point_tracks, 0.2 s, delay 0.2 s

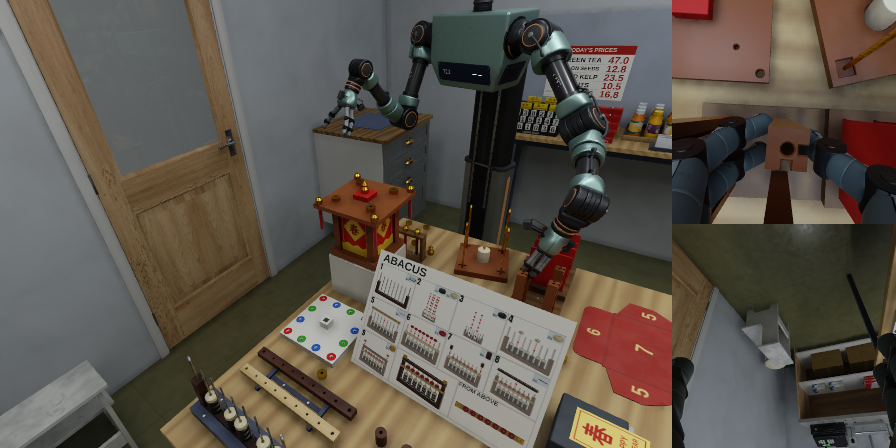R -2 -365 1415, -40 90 17, 56 39 -73, 126, tips 0 -75 146, 12 74 147, -12 74 147. L 528 120 1010, -19 71 68, 62 -45 64, 19, tips 0 19 146, 12 -16 148, -12 -18 147. Base. Camera 795, -8 -85 -52
0: (347.3, 97.5, 1.394)
1: (324.3, 123.9, 1.468)
2: (345.7, 131.6, 1.361)
3: (0.000, -0.075, 0.146)
4: (0.012, 0.074, 0.147)
5: (-0.012, 0.074, 0.147)
10: (554.6, 236.8, 0.928)
11: (530.5, 263.1, 1.022)
12: (526.5, 270.6, 0.997)
13: (0.000, 0.019, 0.146)
14: (0.012, -0.016, 0.148)
15: (-0.012, -0.018, 0.147)
base: (0.000, 0.000, 0.000)

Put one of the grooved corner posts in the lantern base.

0: (347.3, 97.6, 1.394)
1: (324.3, 124.0, 1.468)
2: (345.7, 131.7, 1.361)
10: (555.4, 233.8, 0.923)
11: (530.3, 262.1, 1.012)
12: (528.0, 266.4, 0.998)
13: (0.000, 0.008, 0.142)
14: (0.012, -0.008, 0.144)
15: (-0.012, -0.011, 0.145)
